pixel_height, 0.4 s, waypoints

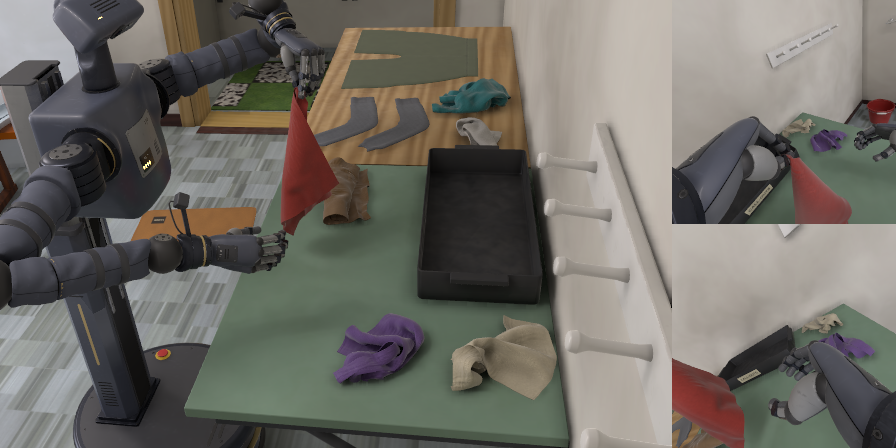R -185 809 1196, 45 31 84, 88 0 -47, 43, tips 15 18 124, 21 76 126, 4 76 125, -12 76 122, -28 78 109. L -110 600 1412, -1 92 -39, -77 24 59, 0, tips 14 -49 123, 22 -54 127, 3 -47 124, -13 -47 122, -27 -49 109. Base. Camera 1019, -3 55 83, 100 6 0

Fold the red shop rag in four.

R267233210500500500499t500500500i500500500m500500500r500500500l500500500 L300091418516526489500t506468480i497526487m502508494r500500500l500500500 B500500500
